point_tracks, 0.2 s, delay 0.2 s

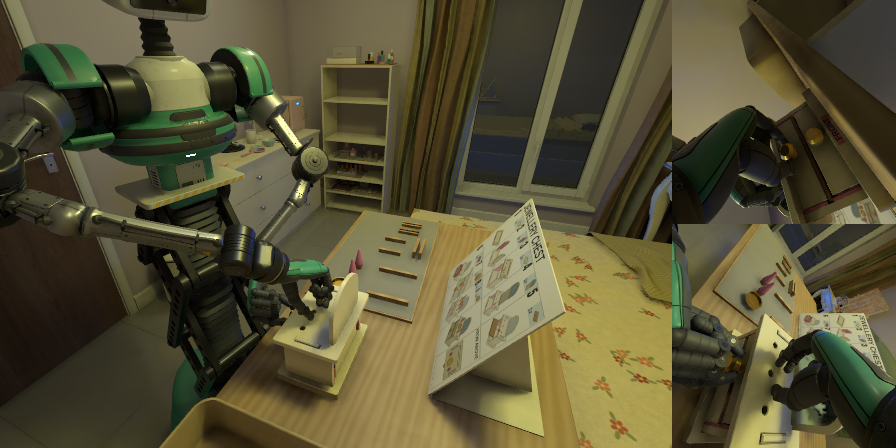R -41 168 650, 33 89 32, 58 -45 68, 24, tips 14 28 124, 24 67 125, 6 66 125, -10 41 66, -21 39 59. L -93 194 695, 92 21 -33, 39 -44 81, 10, tips 15 -30 124, 15 -64 125, 7 -45 62, -10 -42 56, -22 -41 51. Base. Camera 575, -1 -89 -46
0: (292.5, 255.1, 0.612)
1: (307.5, 313.4, 0.635)
2: (321.1, 299.8, 0.665)
3: (0.014, 0.028, 0.124)
4: (0.024, 0.067, 0.125)
5: (0.006, 0.066, 0.125)
6: (-0.010, 0.041, 0.066)
7: (-0.021, 0.039, 0.059)
10: (245.2, 297.8, 0.734)
11: (295.1, 309.1, 0.707)
12: (288.2, 318.3, 0.682)
13: (0.015, -0.030, 0.124)
14: (0.015, -0.064, 0.125)
15: (0.007, -0.045, 0.062)
16: (-0.010, -0.042, 0.056)
17: (-0.022, -0.041, 0.051)
base: (0.000, 0.000, 0.000)

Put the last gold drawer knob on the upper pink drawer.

0: (292.0, 259.6, 0.614)
1: (305.4, 318.7, 0.636)
2: (321.5, 302.3, 0.671)
3: (0.019, 0.019, 0.126)
4: (0.024, 0.066, 0.125)
10: (247.1, 298.6, 0.732)
11: (296.1, 311.5, 0.701)
12: (291.6, 317.7, 0.684)
13: (0.016, -0.041, 0.121)
14: (0.017, -0.053, 0.122)
17: (-0.021, -0.041, 0.051)
